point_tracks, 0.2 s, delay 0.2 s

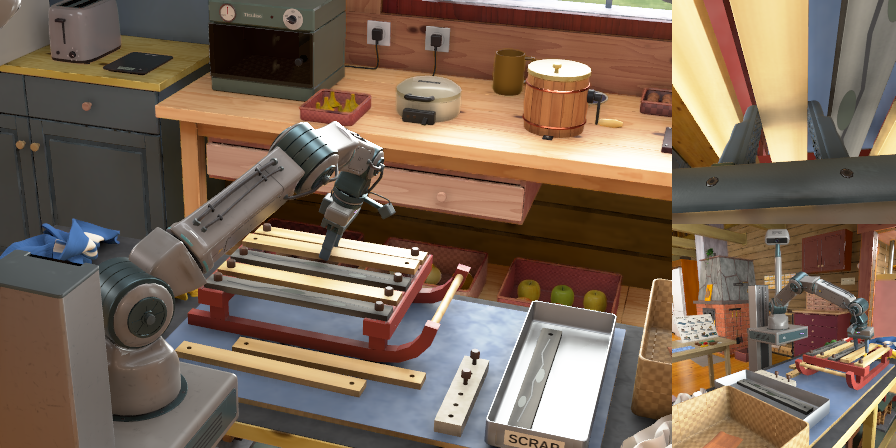R -14 52 2224, -30 81 50, -33 40 -85, 39. Base. Camera 1117, 1 -91 -42
0: (345.6, 200.3, 2.164)
1: (333.0, 241.9, 2.249)
2: (323.3, 253.8, 2.198)
base: (0.000, 0.000, 0.000)

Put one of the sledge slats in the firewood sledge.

0: (345.5, 203.9, 2.168)
1: (329.8, 249.1, 2.236)
2: (326.5, 253.2, 2.219)
